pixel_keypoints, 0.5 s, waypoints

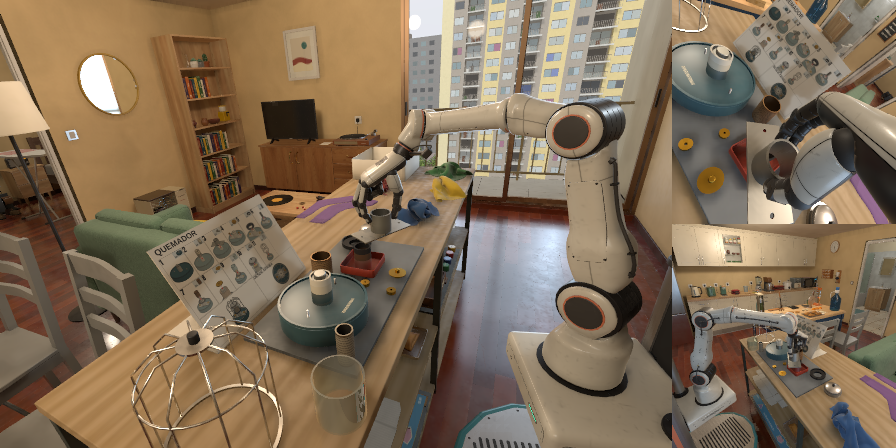R 137 -29 1051, 9 91 41, -99 10 0, 58, tips 21 24 177, 34 103 178, 9 103 178, -14 60 79, -31 59 72. Camera 1426, -8 -91 -40

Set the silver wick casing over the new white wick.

R502425333516487351494495329t501517498i499493499m500492498r500500500l501499500
